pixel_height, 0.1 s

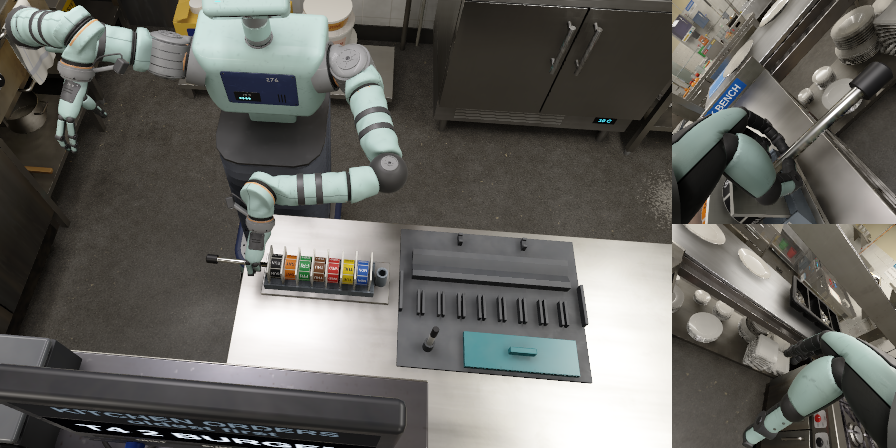R -509 887 731, 0 100 0, -45 0 -89, 81, tips 13 -10 103, 18 89 104, 3 90 105. L -188 1196 572, -3 100 0, 8 0 100, 1, tips 15 -29 90, 16 -48 91, 6 -38 53. Base. Camera 1249, 0 87 50, 100 0 0

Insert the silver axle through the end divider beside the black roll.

R087130363500500500500 L261265054500500500499t502492496i500508495m500500500
